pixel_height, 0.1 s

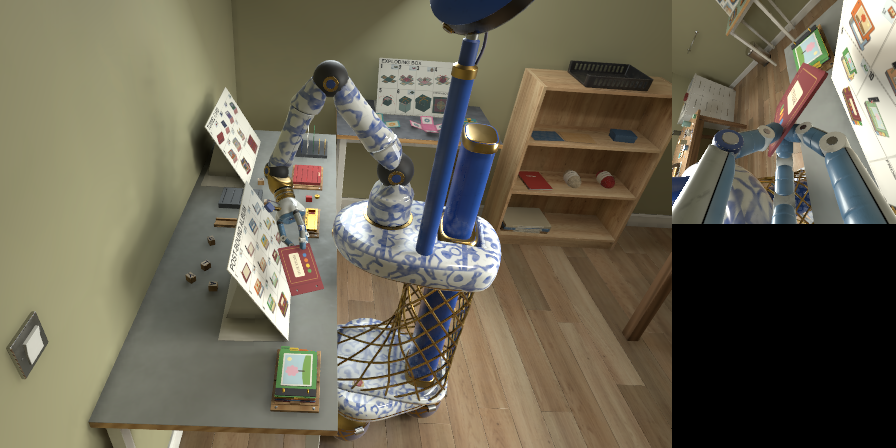R -42 862 1069, 36 51 -78, -33 85 40, 0, tips 0 -10 146, 6 4 145, -5 4 146. Base. Camera 1060, 4 59 81, 100 -7 0

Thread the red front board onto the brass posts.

R303262182492513494518t500519488i477487481m524486480
